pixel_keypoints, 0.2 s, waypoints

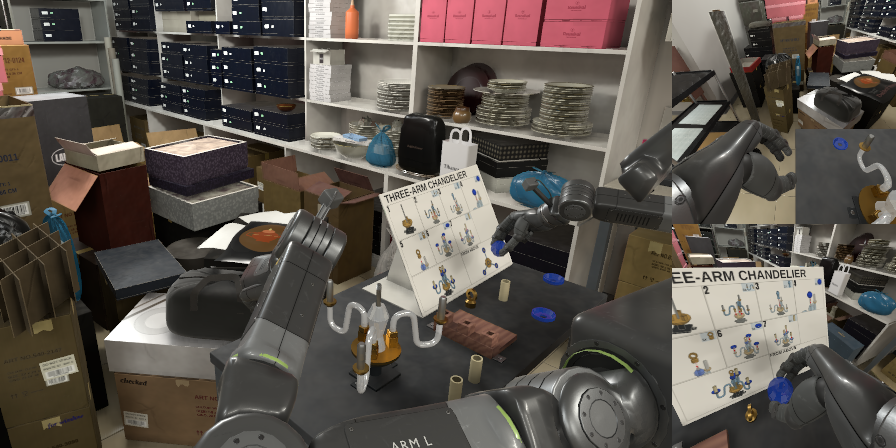R 408 56 1269, -53 79 31, 0 -37 93, 33, tips 15 21 124, 24 68 125, 6 70 125, -10 42 56, -22 42 51. L -83 122 825, 19 64 74, 91 16 -38, 24, tips 15 -28 124, 24 -66 125, 6 -66 125, -10 -40 66, -22 -39 60. Base. Camera 666, 1 -93 -36

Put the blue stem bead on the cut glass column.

R683470467654534473650525463t502515497i499492498m500492498r500500500l501499500 L426545500461617499435607501t500500500i500500500m500500500r500500500l500500500
